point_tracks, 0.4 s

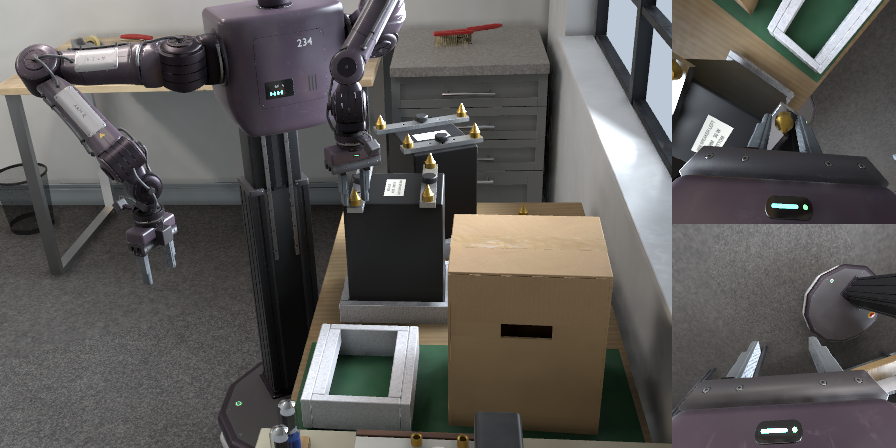R -393 103 1847, 7 89 45, 47 -43 77, 70. L 41 -58 1791, 6 89 46, -92 23 -32, 35. Base. Camera 1790, -7 -89 -45
0: (148.9, 221.3, 1.793)
1: (145.1, 279.1, 1.812)
2: (170.9, 259.9, 1.882)
10: (350.8, 144.5, 1.737)
11: (342.3, 199.1, 1.783)
12: (365.4, 193.5, 1.800)
base: (0.000, 0.000, 0.000)

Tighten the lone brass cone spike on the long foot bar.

0: (148.9, 221.3, 1.793)
1: (145.1, 279.1, 1.812)
2: (170.9, 260.0, 1.882)
10: (351.5, 144.3, 1.736)
11: (346.3, 200.9, 1.772)
12: (362.1, 191.6, 1.809)
